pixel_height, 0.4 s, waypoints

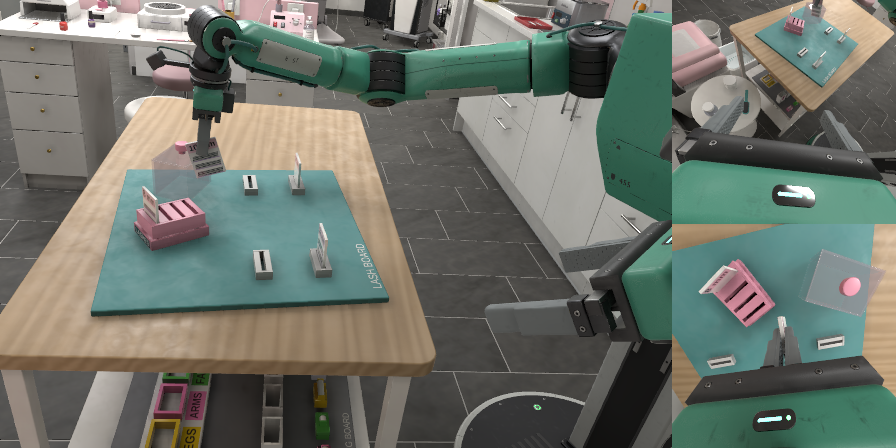R -203 421 974, -12 99 2, -18 -5 98, 4. L 196 260 380, -54 59 59, 71 -5 70, 110. Camera 573, 5 50 87, 100 -10 0

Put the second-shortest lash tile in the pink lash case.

R185148163506559513496 L542286313
